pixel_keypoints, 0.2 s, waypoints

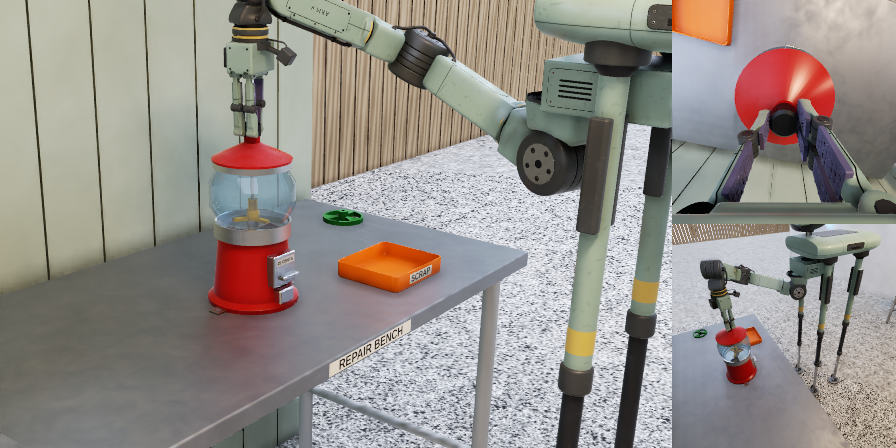R -151 -179 1597, -2 95 31, -41 27 -87, 29. Base. Camera 645, 2 -95 -30

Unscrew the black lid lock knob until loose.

R414250500413346504417356495 B500501500
